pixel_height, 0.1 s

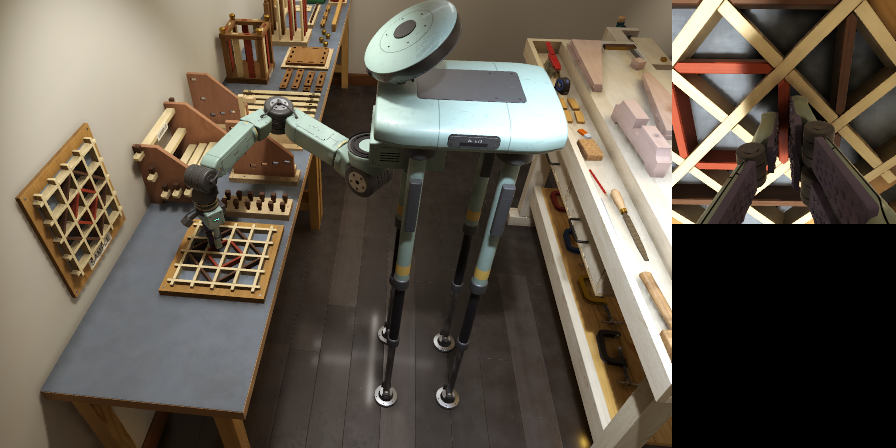R -380 1085 1100, 1 100 -1, -62 2 78, 7. Base. Camera 1133, -1 68 74, 100 1 0

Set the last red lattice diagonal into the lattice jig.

R216241048500500500493 B500500500
